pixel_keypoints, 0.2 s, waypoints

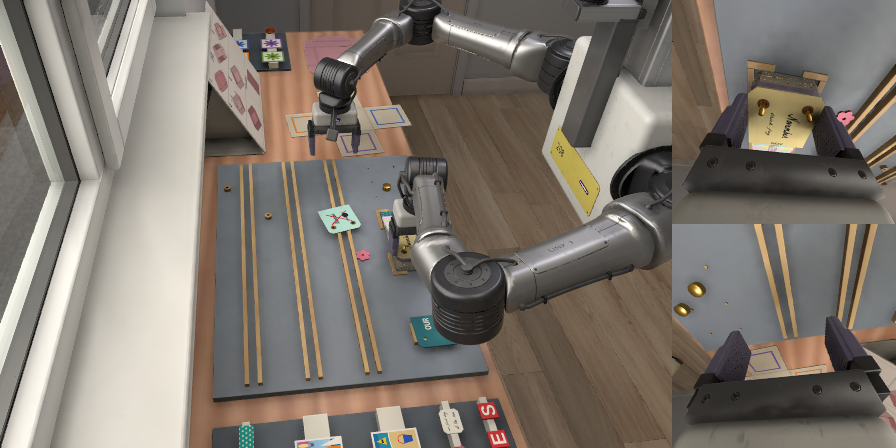R -6 -181 1376, -3 75 66, -99 6 -12, 88. L 159 41 1212, -3 75 67, -99 6 -12, 75. Base. Camera 894, 3 -75 -66

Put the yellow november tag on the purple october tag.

L584464503555533503597529502 B500500500
